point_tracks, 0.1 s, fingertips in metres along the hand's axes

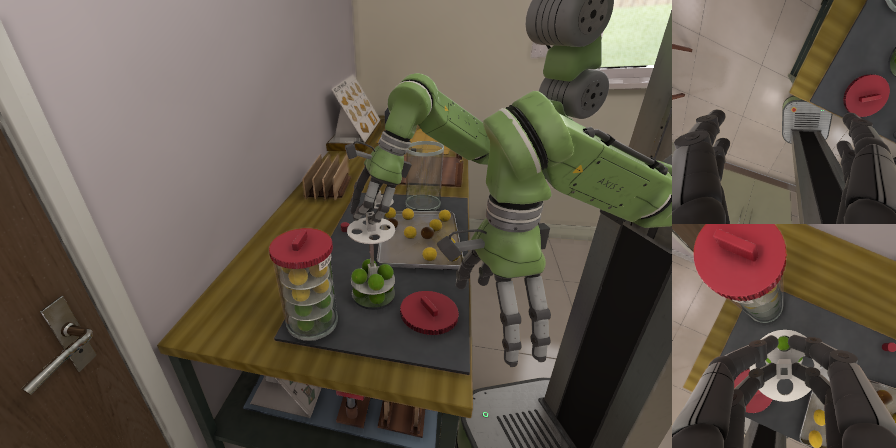R 61 -24 817, -34 84 43, -15 -49 86, 10, tips 18 -13 147, 18 13 147, -18 14 147, -18 -15 147. L 225 124 529, 8 86 50, -13 -48 87, 126, tips 18 74 147, 18 -74 147, -18 -74 147, -18 74 147. Base. Camera 632, -8 -86 -50
0: (384.7, 162.0, 0.766)
1: (364.5, 215.4, 0.804)
2: (361.5, 208.9, 0.830)
3 thumb: (0.018, -0.013, 0.147)
4 index: (0.018, 0.013, 0.147)
5 middle: (-0.018, 0.014, 0.147)
6 ring: (-0.018, -0.015, 0.147)
10: (507.2, 239.4, 0.469)
11: (471.8, 279.3, 0.592)
12: (524.1, 351.7, 0.465)
13 thumb: (0.018, 0.074, 0.147)
14 index: (0.018, -0.074, 0.147)
15 middle: (-0.018, -0.074, 0.147)
16 ring: (-0.018, 0.074, 0.147)
base: (0.000, 0.000, 0.000)

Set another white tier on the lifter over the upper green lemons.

0: (384.6, 167.4, 0.771)
1: (364.5, 220.1, 0.810)
2: (361.6, 213.4, 0.836)
5 middle: (-0.018, 0.003, 0.143)
6 ring: (-0.018, -0.005, 0.144)
10: (507.2, 239.3, 0.469)
11: (471.7, 279.3, 0.592)
12: (524.0, 351.6, 0.466)
